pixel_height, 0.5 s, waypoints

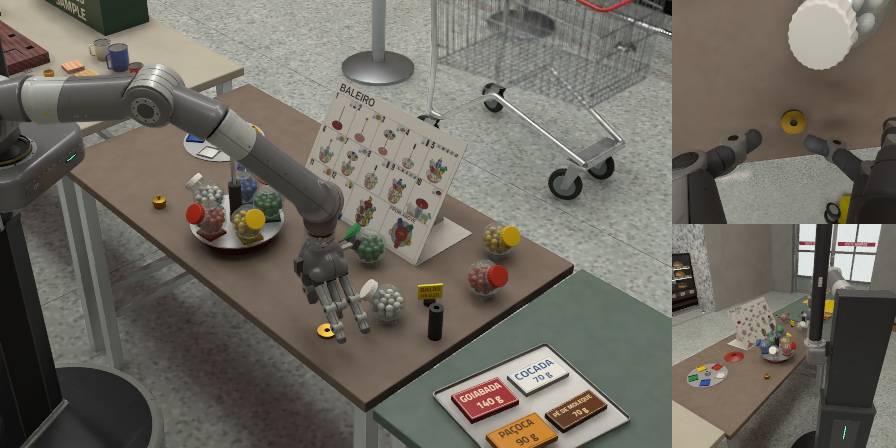R -43 1433 1702, 0 100 -5, 54 -4 -84, 52, tips 0 -40 165, 30 124 157, 0 35 162, -30 125 157. Base. Camera 1493, -1 58 82, 100 1 0

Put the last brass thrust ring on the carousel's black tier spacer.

R326314055501490498498t500503495i500501499m500500499r500499500 B500500500
